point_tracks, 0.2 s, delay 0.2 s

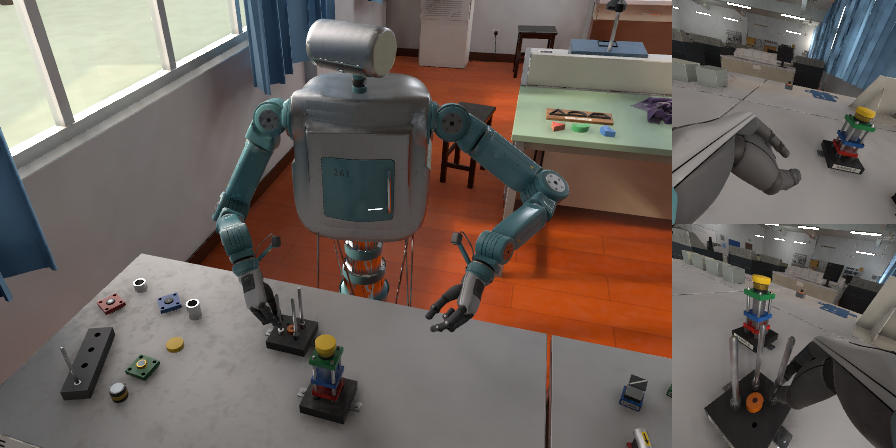R -140 234 1287, 50 75 43, -7 53 -85, 0, tips 16 38 124, 16 56 125, 7 45 63. L 216 215 1181, -76 58 30, -10 -55 83, 11, tips 15 -28 124, 15 -66 125, 6 -44 74. Base. Camera 1770, -4 -83 -55
0: (248.9, 284.6, 1.236)
1: (277.7, 316.8, 1.296)
2: (276.4, 322.4, 1.279)
3: (0.016, 0.038, 0.124)
4: (0.016, 0.056, 0.125)
5: (0.007, 0.045, 0.063)
10: (477.6, 290.5, 1.145)
11: (430.6, 315.1, 1.194)
12: (434.2, 325.0, 1.168)
13: (0.015, -0.028, 0.124)
14: (0.015, -0.066, 0.125)
15: (0.006, -0.044, 0.074)
base: (0.000, 0.000, 0.000)

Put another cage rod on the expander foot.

0: (251.7, 280.2, 1.250)
1: (279.1, 316.8, 1.296)
2: (275.6, 322.1, 1.280)
3: (0.018, 0.050, 0.120)
4: (0.017, 0.045, 0.122)
10: (477.6, 290.5, 1.145)
11: (430.6, 315.0, 1.194)
12: (434.2, 325.1, 1.168)
15: (0.007, -0.044, 0.074)
